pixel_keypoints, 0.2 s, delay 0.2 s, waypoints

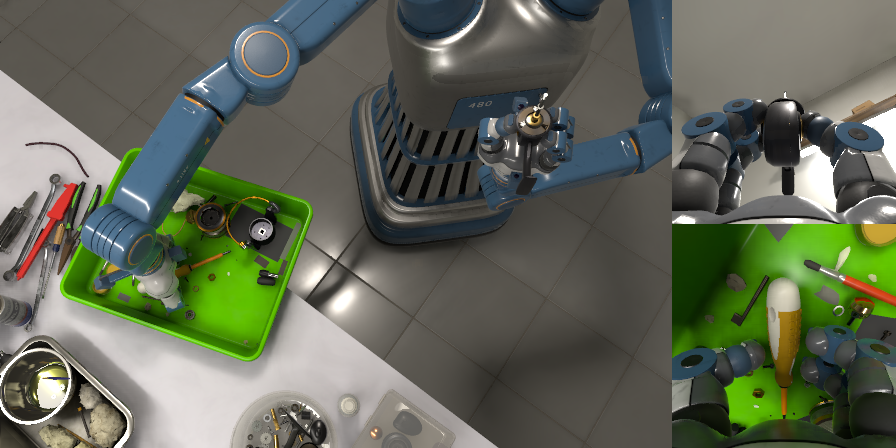R -285 89 903, 1 33 94, -36 -88 31, 30, tips 0 -27 107, 15 26 109, -15 26 109. L 237 -116 644, -16 -24 -96, -97 -14 20, 23, tips 0 23 115, 15 -22 117, -15 -22 117. Camera 901, 0 -31 -95

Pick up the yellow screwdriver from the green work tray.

R310548502339597501330554503t500498502i500500500m500499500 L675408499679356497703359501t500484491i490514492m509513493
